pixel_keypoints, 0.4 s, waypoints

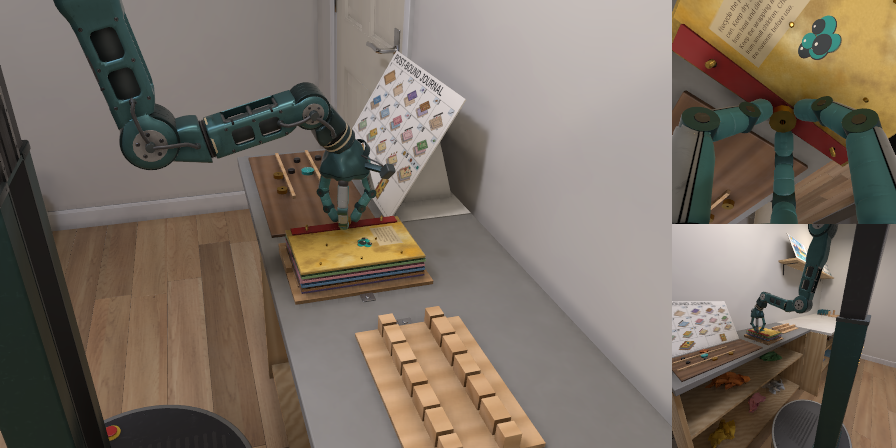R 17 -13 1148, 0 88 48, -91 21 -37, 24, tips 0 -21 151, 17 10 152, -18 10 152. Base. Camera 630, 0 -87 -49

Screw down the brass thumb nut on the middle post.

R508403500520484502495493498t500497501i505503500m497502500 B500500500
